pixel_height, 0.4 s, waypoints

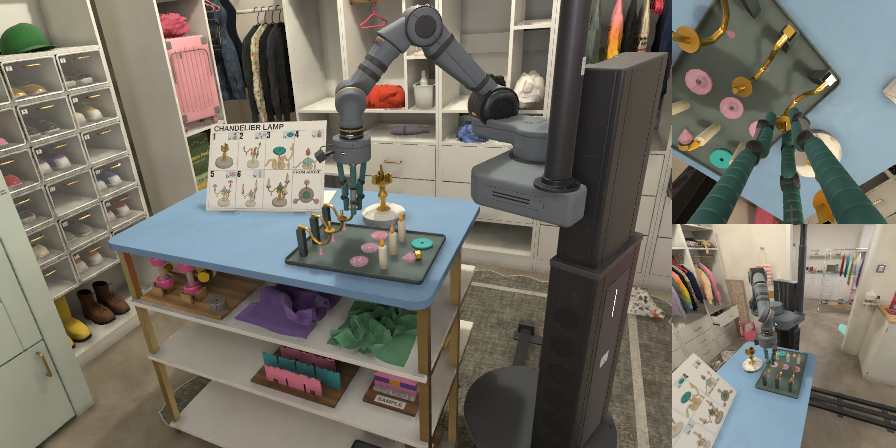R 1 507 1216, -5 100 1, -88 -5 47, 24. Base. Camera 599, -4 41 91, 100 9 0

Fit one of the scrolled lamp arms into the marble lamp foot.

R366176170495501530476 B500500500
